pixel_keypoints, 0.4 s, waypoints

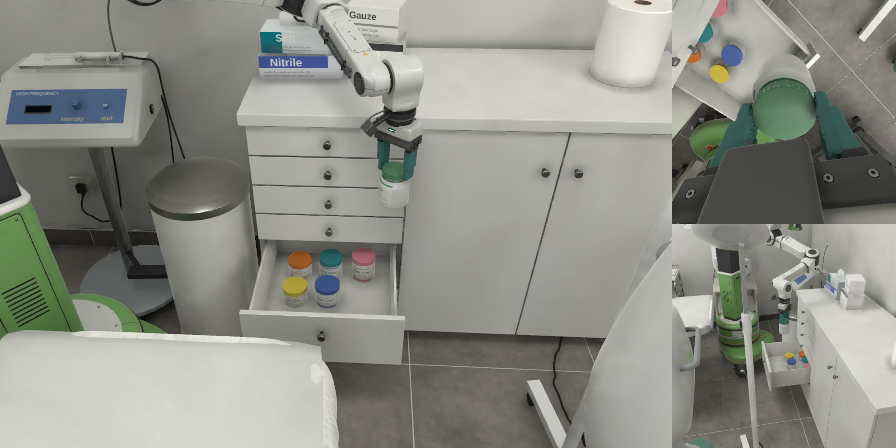R 137 -128 1284, 1 79 61, 75 40 -53, 59. Camera 1205, -1 -80 -61

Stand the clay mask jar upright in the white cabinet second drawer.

R540432564525489553551499568
